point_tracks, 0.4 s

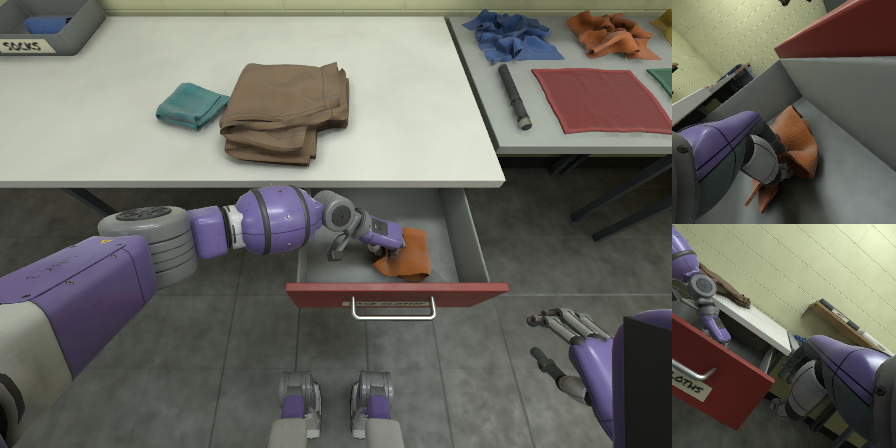R 312 176 399, 0 0 100, 0 -100 0, 32, tips 15 24 124, 21 70 125, 4 70 125, -12 70 121. L 123 74 653, 15 47 87, -99 4 14, 3, tips 14 -38 124, 21 -54 126, 5 -58 124, -13 -51 122. Base. Head 0 62. Camera 1253, 0 -47 -88
0: (625.7, 387.9, 0.279)
1: (538.3, 354.8, 0.399)
2: (538.6, 321.1, 0.399)
3: (0.015, 0.024, 0.124)
4: (0.021, 0.070, 0.125)
5: (0.004, 0.070, 0.125)
6: (-0.012, 0.070, 0.121)
10: (385.3, 231.5, 0.548)
11: (379.5, 252.5, 0.654)
12: (388.9, 252.3, 0.651)
13: (0.014, -0.038, 0.124)
14: (0.021, -0.054, 0.126)
15: (0.005, -0.058, 0.124)
16: (-0.013, -0.051, 0.122)
base: (0.000, 0.000, 0.000)
head: (0.002, 1.083)

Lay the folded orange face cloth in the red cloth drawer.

0: (625.2, 387.0, 0.279)
1: (538.1, 354.2, 0.399)
2: (538.4, 320.6, 0.399)
3: (0.015, 0.023, 0.124)
4: (0.021, 0.071, 0.125)
6: (-0.012, 0.071, 0.121)
10: (389.2, 228.5, 0.534)
11: (382.6, 250.5, 0.640)
12: (390.9, 250.3, 0.638)
13: (0.021, -0.076, 0.102)
14: (0.019, -0.027, 0.113)
15: (0.005, -0.046, 0.119)
16: (-0.013, -0.050, 0.122)
